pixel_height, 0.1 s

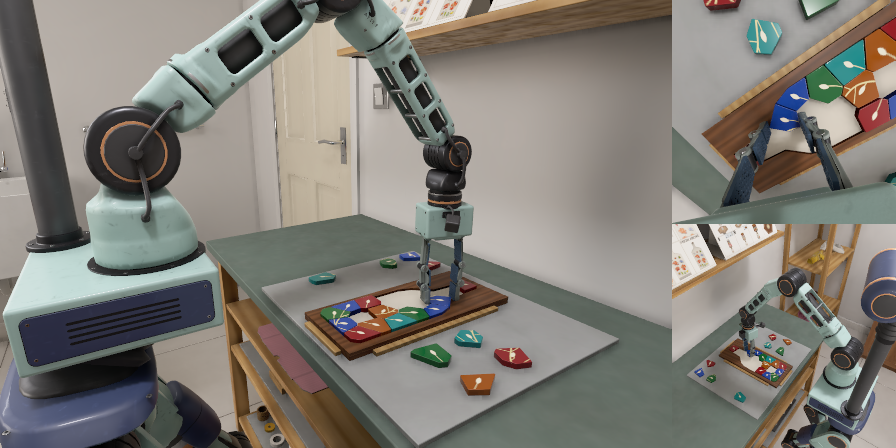R 203 371 787, 0 100 0, -98 0 -21, 50. Base. Camera 419, -1 27 96, 100 3 0

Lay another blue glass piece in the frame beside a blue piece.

R439290047500500500515 B500500500
